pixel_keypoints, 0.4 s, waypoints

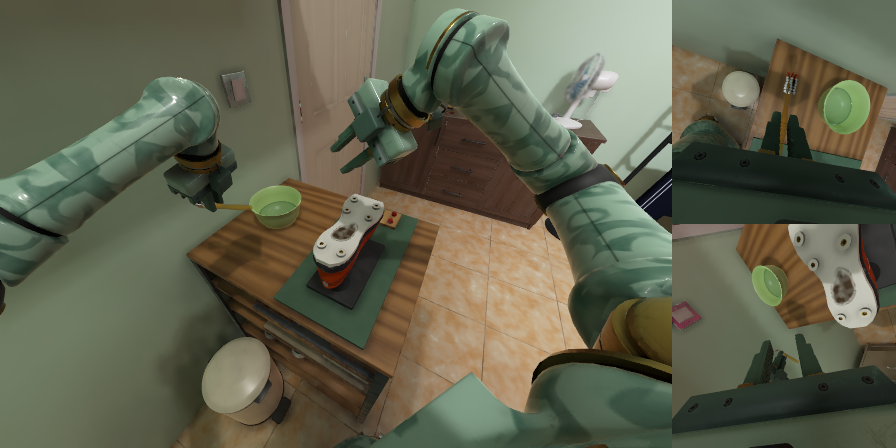R 13 -121 406, -58 28 76, 42 91 -1, 32. L -257 -45 472, -27 50 82, 41 -71 57, 11. Base. Head -26 43. Camera 554, 0 -74 -68

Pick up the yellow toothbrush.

R511358479450396430472427492 L383380507415447500411457515 B500500500
